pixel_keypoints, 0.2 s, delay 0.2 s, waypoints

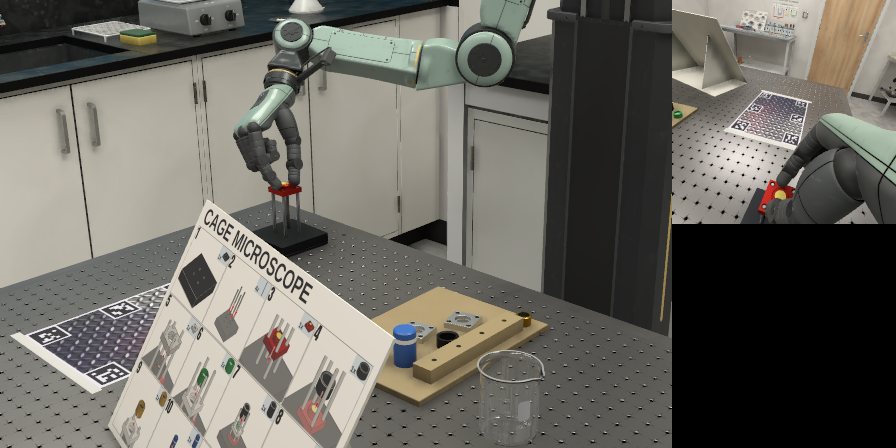R -90 -79 1726, 30 95 -1, -77 24 -59, 8, tips 19 36 149, 21 74 150, 8 53 81, -13 49 72. Camera 660, -3 -93 -36

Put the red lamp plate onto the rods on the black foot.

R427363508452461507443464510t500504499i500496499m500500500r500501499
